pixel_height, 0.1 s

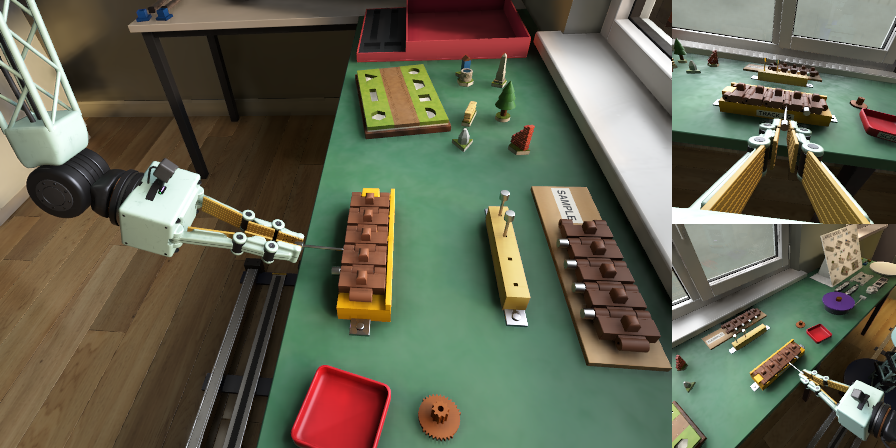R -119 488 458, 92 37 -11, -12 0 -99, 12. Base. Camera 527, -6 70 71, 100 8 0

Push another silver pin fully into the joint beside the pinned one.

R292245038500499499488 B500500500
